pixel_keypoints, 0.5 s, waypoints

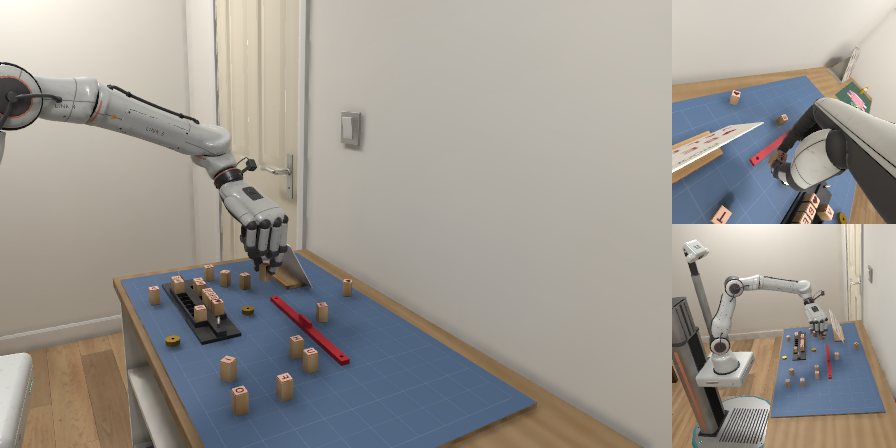R -158 92 1129, -1 96 27, 83 16 -53, 5, tips 21 48 176, 22 84 178, 9 64 89, -15 61 80, -31 60 72. Base. Camera 489, 3 -97 -26

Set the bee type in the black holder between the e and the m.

R400483496401560495400563491t501512497i502488496m500499500r500500500l501499500 B500500500
